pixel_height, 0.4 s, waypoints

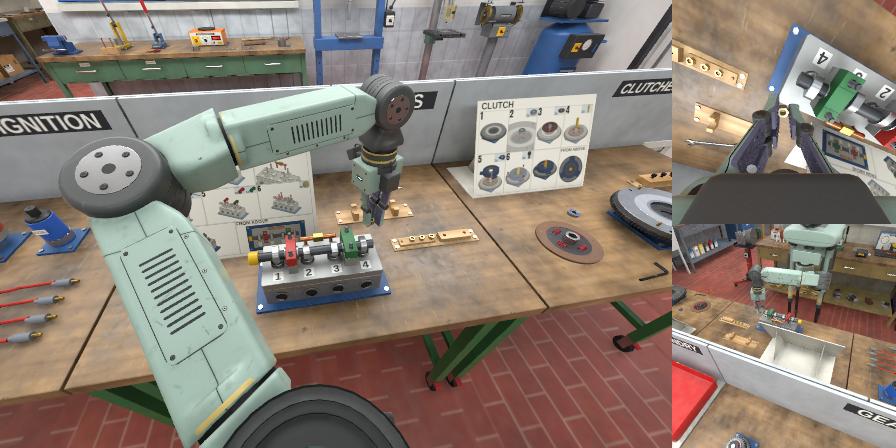R 79 390 426, 1 100 1, -83 1 -56, 11. Base. Head -10 44. Camera 544, 0 69 72, 100 0 0

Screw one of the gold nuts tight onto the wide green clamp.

R354210189500398500489 B500500500 E501500
